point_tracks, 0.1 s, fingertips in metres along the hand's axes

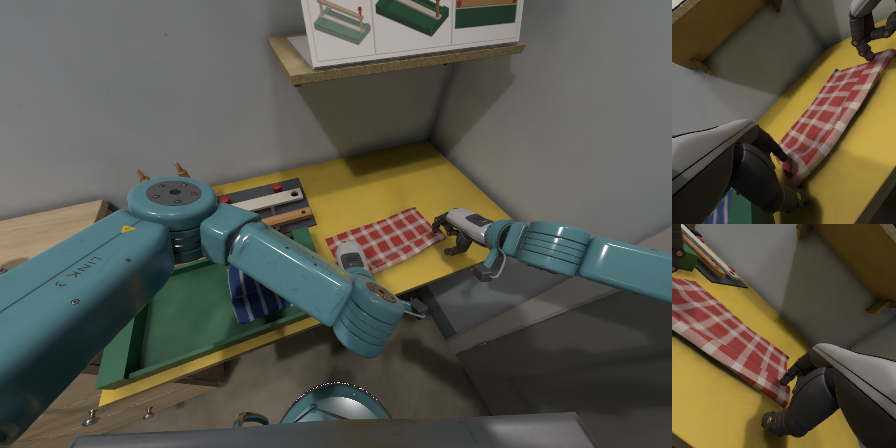R 259 38 546, -7 45 89, -30 -86 41, 27, tips 15 17 125, 15 76 126, 6 43 75. L 29 104 493, -4 45 89, 16 89 -43, 28, tips 15 -17 124, 15 -77 125, 6 -44 74. Base. Head -2 52. Camera 476, 0 -62 -79
0: (471.3, 214.5, 0.439)
1: (446.3, 247.3, 0.536)
2: (436.6, 230.1, 0.555)
3 thumb: (0.015, 0.017, 0.125)
4 index: (0.015, 0.076, 0.126)
5 middle: (0.006, 0.043, 0.075)
10: (354.6, 252.2, 0.386)
11: (350.3, 281.0, 0.483)
12: (346.2, 259.7, 0.503)
13 thumb: (0.015, -0.017, 0.124)
14 index: (0.015, -0.077, 0.125)
15 middle: (0.006, -0.044, 0.074)
base: (0.000, 0.000, 0.000)
head: (-0.035, 0.908)

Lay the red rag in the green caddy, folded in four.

0: (473.7, 207.1, 0.429)
1: (449.3, 243.2, 0.524)
2: (437.9, 226.4, 0.544)
4 index: (0.015, 0.077, 0.125)
10: (354.3, 244.1, 0.375)
11: (350.3, 277.3, 0.469)
12: (347.2, 255.6, 0.492)
head: (-0.035, 0.906)
